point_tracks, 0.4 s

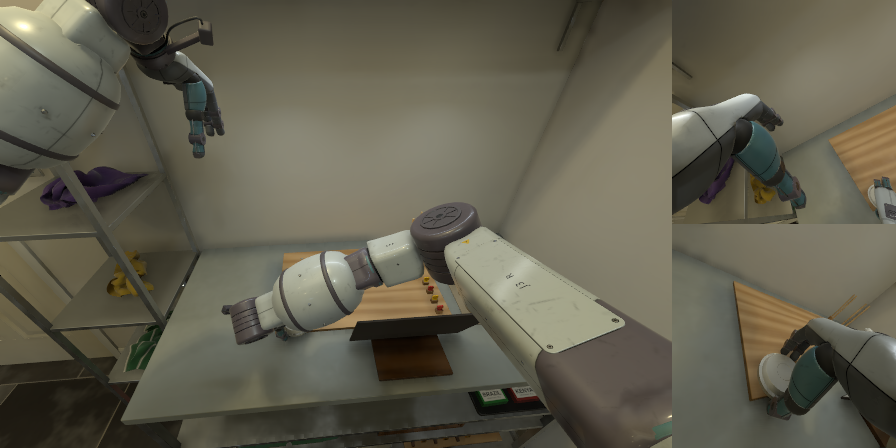R -126 296 814, 9 73 68, 50 -62 60, 86, tips 21 5 153, 34 112 155, 9 111 154. L -277 -186 574, 0 81 58, 12 58 -81, 119, tips 22 14 152, 30 -130 154, 6 -130 154. Base. Camera 746, 0 -81 -58
0: (285.5, 298.5, 0.733)
1: (283.3, 334.7, 0.782)
2: (303.9, 305.6, 0.846)
3: (0.021, 0.005, 0.153)
4: (0.034, 0.112, 0.155)
5: (0.009, 0.111, 0.154)
10: (189.3, 73.5, 0.504)
11: (197.3, 148.2, 0.518)
12: (214.9, 127.5, 0.630)
13: (0.022, 0.014, 0.152)
14: (0.030, -0.130, 0.154)
15: (0.006, -0.130, 0.154)
base: (0.000, 0.000, 0.000)

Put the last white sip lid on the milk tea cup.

0: (285.3, 297.2, 0.730)
1: (284.7, 331.3, 0.784)
2: (302.3, 306.7, 0.838)
3: (0.021, 0.011, 0.154)
4: (0.033, 0.110, 0.155)
5: (0.009, 0.109, 0.154)
